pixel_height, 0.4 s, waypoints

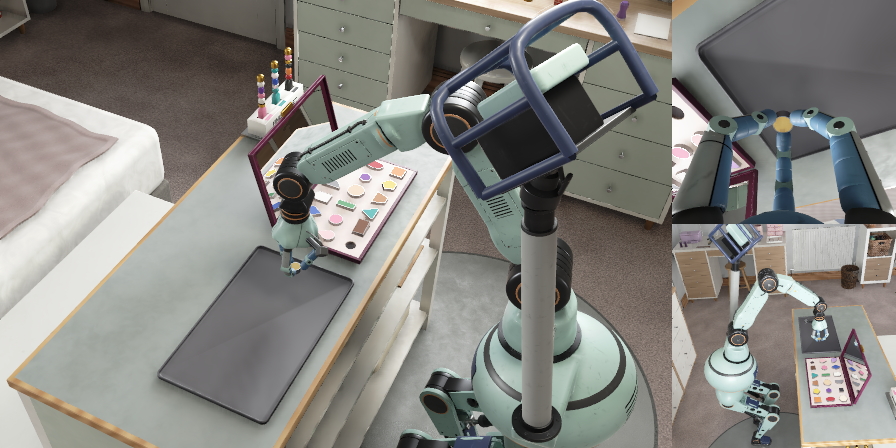R -62 1204 1134, -2 100 0, -99 -2 -16, 19, tips 0 -19 146, 14 8 145, -15 9 145. Base. Camera 1272, 2 69 72, 100 -2 0

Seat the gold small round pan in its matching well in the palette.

R334238067501500499485t500507497i490495495m509495496 B500500500
